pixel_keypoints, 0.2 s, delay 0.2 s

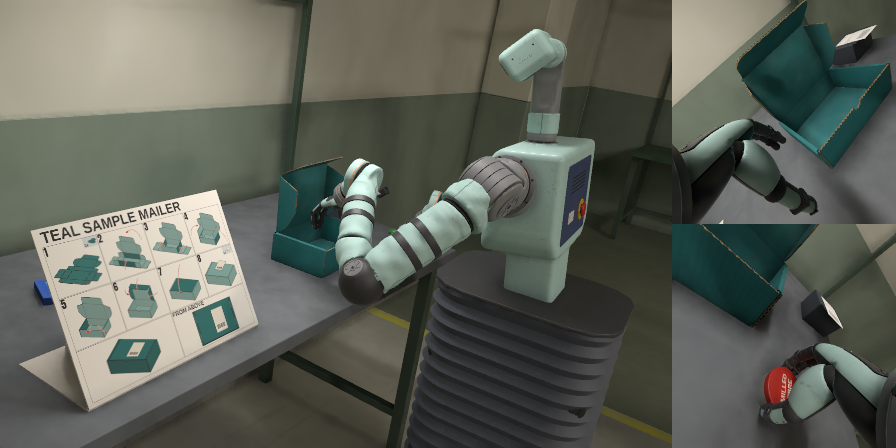R 195 85 1849, -13 94 32, -59 -34 74, 45, tips 13 12 105, 18 69 105, 3 70 105. L -13 17 1543, -8 89 45, 71 37 -60, 75, tips 13 5 104, 18 -83 106, 3 -83 106. Base. Camera 1441, 14 -94 -32

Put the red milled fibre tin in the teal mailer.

R574464493573527496561518490t502528493i499480496m501488498 L498442500t500500500i500500500 B500500500
